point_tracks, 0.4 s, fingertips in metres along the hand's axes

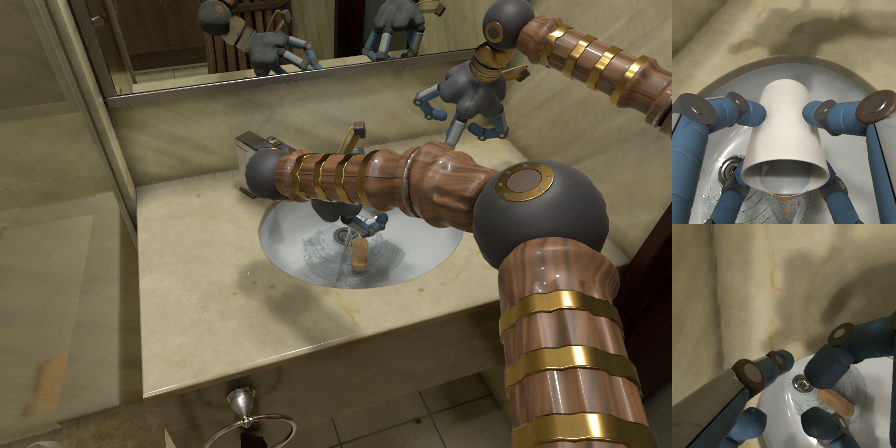R 251 -197 1022, -12 47 87, -38 79 -48, 15, tips 0 0 179, 34 0 132, 0 34 132, -34 0 132. L 82 -61 934, 63 5 77, 76 -19 -62, 64, tips 0 37 178, 36 0 178, 1 -46 179, -49 1 179. Camera 1472, 2 -72 -70
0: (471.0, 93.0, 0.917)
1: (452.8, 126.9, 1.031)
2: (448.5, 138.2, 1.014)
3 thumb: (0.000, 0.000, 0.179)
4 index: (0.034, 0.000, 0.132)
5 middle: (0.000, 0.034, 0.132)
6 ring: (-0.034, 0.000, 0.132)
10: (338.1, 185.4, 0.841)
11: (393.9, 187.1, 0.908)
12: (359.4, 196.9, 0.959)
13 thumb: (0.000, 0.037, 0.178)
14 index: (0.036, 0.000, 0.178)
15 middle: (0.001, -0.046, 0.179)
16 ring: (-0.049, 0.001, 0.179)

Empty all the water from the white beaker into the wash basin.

0: (471.1, 93.1, 0.917)
1: (452.9, 127.0, 1.030)
2: (448.6, 138.2, 1.014)
10: (329.0, 196.6, 0.844)
11: (386.2, 187.8, 0.902)
12: (361.1, 196.1, 0.952)
13 thumb: (0.000, 0.028, 0.175)
14 index: (0.027, -0.001, 0.175)
15 middle: (-0.002, -0.031, 0.174)
16 ring: (-0.033, -0.001, 0.174)
